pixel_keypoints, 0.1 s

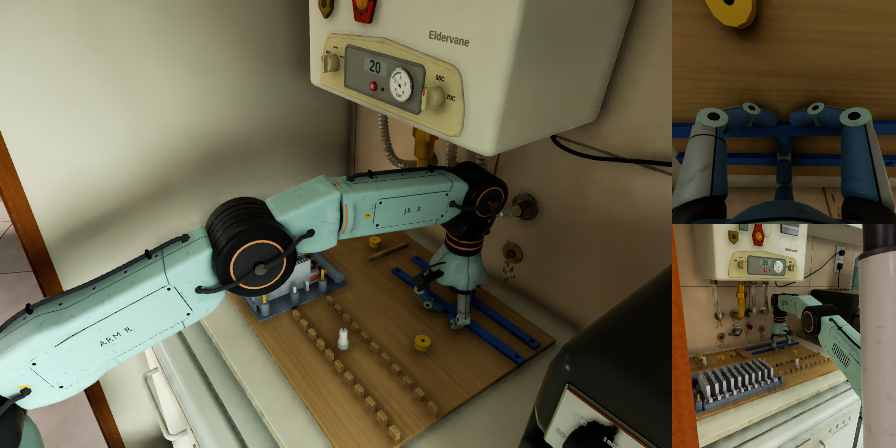R 203 164 825, -3 85 52, -10 -52 85, 20, tips 0 -17 131, 15 7 131, -17 10 131. Base. Camera 580, 1 -85 -53

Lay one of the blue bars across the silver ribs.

R622556503612642510608629495t500502499i498500499m505497499 B500500500
